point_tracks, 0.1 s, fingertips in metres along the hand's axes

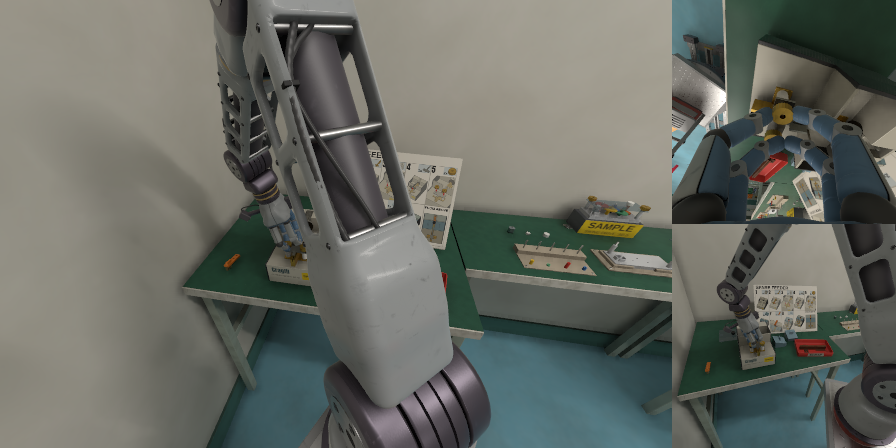R -120 47 708, 28 74 61, -14 -59 79, 18, tips 18 -18 146, 18 16 146, -18 7 142, -18 -6 142. Base. Head -50 37. Camera 1388, 0 -80 -60
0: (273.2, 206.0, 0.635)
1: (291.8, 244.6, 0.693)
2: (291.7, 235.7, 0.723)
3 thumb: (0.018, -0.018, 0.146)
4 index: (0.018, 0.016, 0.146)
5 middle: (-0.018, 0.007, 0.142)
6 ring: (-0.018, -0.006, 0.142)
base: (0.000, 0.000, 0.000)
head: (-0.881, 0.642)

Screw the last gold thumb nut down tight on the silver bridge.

0: (274.5, 204.4, 0.643)
1: (289.0, 244.8, 0.693)
2: (293.2, 239.6, 0.711)
3 thumb: (0.018, -0.008, 0.143)
4 index: (0.018, 0.001, 0.140)
5 middle: (-0.018, 0.002, 0.140)
6 ring: (-0.018, -0.002, 0.141)
